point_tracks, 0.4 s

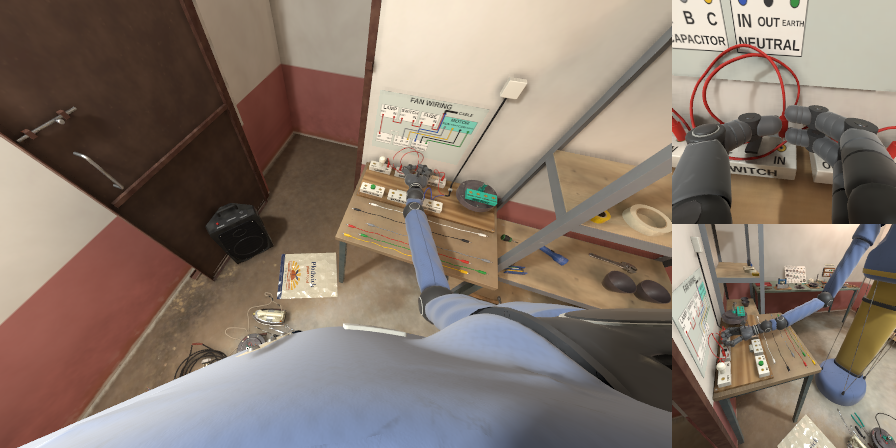R 441 -309 1217, 28 -71 65, 96 24 -14, 3, tips 0 -14 158, 15 10 160, -15 13 160. Base. Camera 1735, 0 -53 -85
0: (415.1, 178.9, 1.139)
1: (413.9, 165.6, 1.219)
2: (418.2, 166.5, 1.215)
3: (0.000, -0.014, 0.158)
4: (0.015, 0.010, 0.160)
5: (-0.015, 0.013, 0.160)
base: (0.000, 0.000, 0.000)

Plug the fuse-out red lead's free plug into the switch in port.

0: (415.0, 179.4, 1.138)
1: (414.2, 166.1, 1.217)
2: (417.9, 166.8, 1.215)
3: (0.000, -0.003, 0.151)
4: (0.015, 0.001, 0.154)
5: (-0.015, 0.003, 0.155)
